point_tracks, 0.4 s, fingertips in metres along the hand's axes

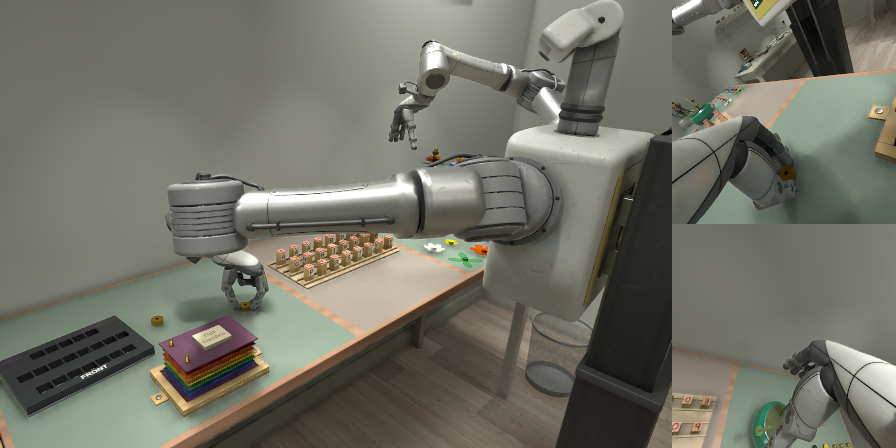R 198 -247 1357, -5 93 36, -31 -36 88, 104, tips 9 -10 133, 25 112 135, 7 113 135, -11 113 131. L -207 181 1033, -5 93 36, -96 6 -28, 18, tips 16 -33 134, 26 -67 135, 7 -67 135, -11 -43 69. Base. Camera 569, 5 -93 -36
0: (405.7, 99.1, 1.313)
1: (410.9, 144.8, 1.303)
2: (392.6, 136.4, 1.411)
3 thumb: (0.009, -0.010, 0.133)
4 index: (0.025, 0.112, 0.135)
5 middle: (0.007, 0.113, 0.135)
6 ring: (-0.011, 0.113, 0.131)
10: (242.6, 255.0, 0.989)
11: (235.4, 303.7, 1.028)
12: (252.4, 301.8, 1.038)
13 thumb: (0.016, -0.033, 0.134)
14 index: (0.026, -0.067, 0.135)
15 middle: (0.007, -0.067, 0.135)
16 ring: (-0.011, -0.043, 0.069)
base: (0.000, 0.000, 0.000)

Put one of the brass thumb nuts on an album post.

10: (239.7, 246.0, 0.972)
11: (236.0, 295.7, 1.011)
12: (246.4, 294.2, 1.020)
13 thumb: (0.016, -0.043, 0.131)
14 index: (0.025, -0.061, 0.133)
15 middle: (0.006, -0.061, 0.133)
16 ring: (-0.011, -0.044, 0.064)
